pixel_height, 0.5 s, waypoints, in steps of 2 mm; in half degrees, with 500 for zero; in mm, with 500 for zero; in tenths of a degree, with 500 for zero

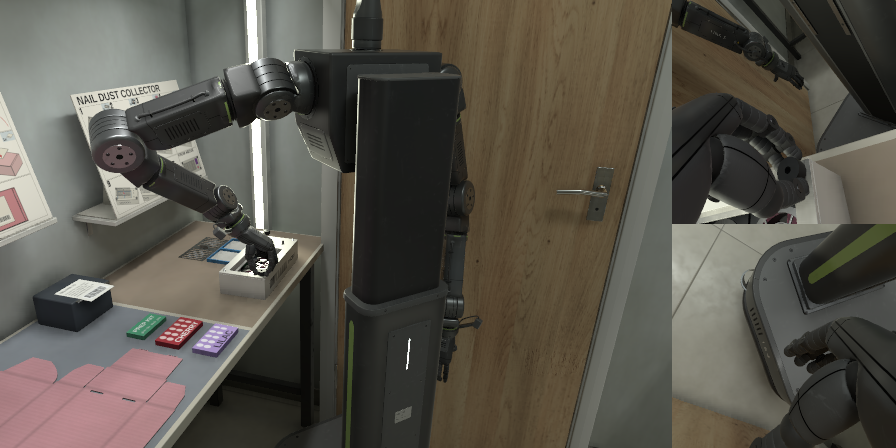R 344 889 1196, 29 82 49, -43 57 -70, 81, tips 13 -10 103, 18 89 104, 3 90 105, -11 90 102, -24 88 86. L -177 564 1121, -1 100 1, -99 -1 -11, 12, tips 14 -27 104, 21 -52 105, 5 -52 105, -8 -33 49, -18 -34 45. Base. Camera 1400, 1 36 93, 100 -2 0

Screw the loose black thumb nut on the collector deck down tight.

R448362255500500501500t500500500 L260270419499626499488t501489496i498507498m500506497r500500500l500500499 B500500500
